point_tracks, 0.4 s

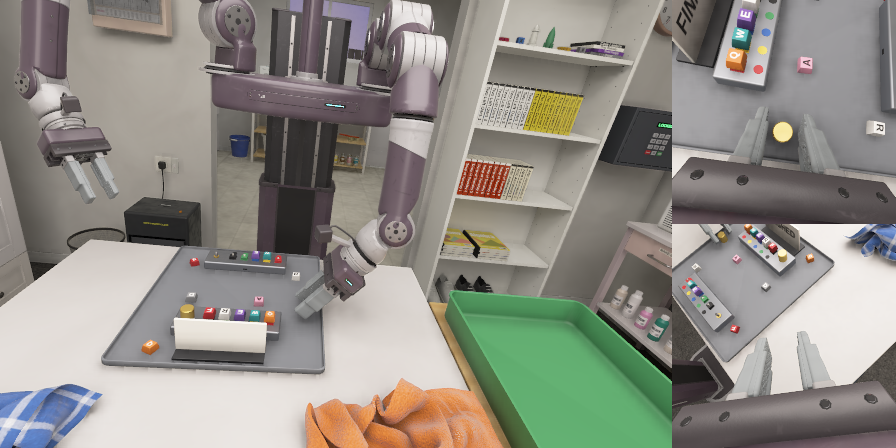R -438 -58 660, 46 89 2, -50 28 -82, 31. L -59 149 674, -73 64 24, -7 -41 91, 36. Base. Camera 433, 13 -91 -39
0: (68.5, 134.3, 0.658)
1: (113.0, 189.1, 0.681)
2: (84.3, 194.8, 0.639)
10: (350.4, 262.4, 0.646)
11: (303.8, 293.0, 0.699)
12: (303.5, 311.0, 0.649)
base: (0.000, 0.000, 0.000)

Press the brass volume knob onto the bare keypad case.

0: (68.4, 134.3, 0.658)
1: (113.0, 189.2, 0.681)
2: (84.2, 194.9, 0.639)
10: (350.2, 262.4, 0.646)
11: (303.6, 298.4, 0.683)
12: (303.5, 304.9, 0.665)
